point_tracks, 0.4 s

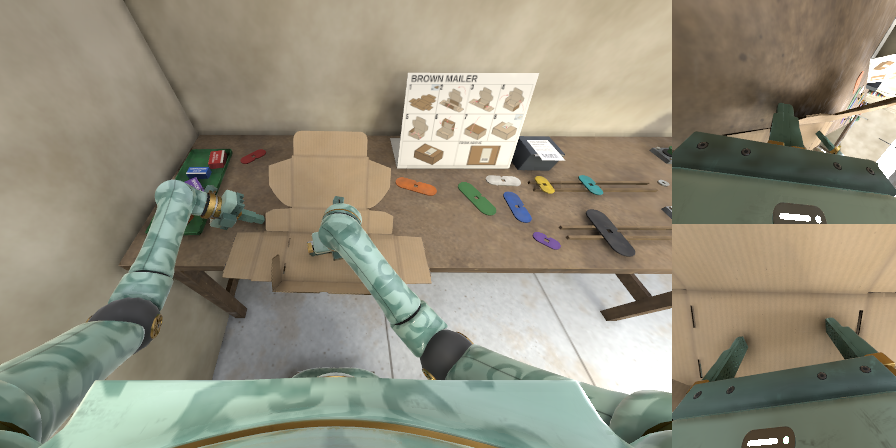R -6 67 628, -7 29 95, 98 -17 13, 110. L -233 -15 681, 70 23 68, 66 -58 -48, 0. Base. Head 0 54. Camera 567, 0 -58 -81
0: (336.3, 237.2, 0.513)
1: (310.1, 251.5, 0.620)
2: (355.3, 242.8, 0.636)
10: (216.8, 207.2, 0.600)
11: (260.1, 216.2, 0.676)
12: (256.8, 220.1, 0.686)
base: (0.000, 0.000, 0.000)
head: (0.000, 0.951)

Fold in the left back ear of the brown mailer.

0: (336.9, 239.4, 0.522)
1: (310.5, 253.6, 0.627)
2: (355.2, 244.8, 0.645)
10: (217.8, 207.6, 0.601)
11: (260.8, 216.6, 0.678)
12: (257.5, 220.5, 0.688)
head: (0.002, 0.951)
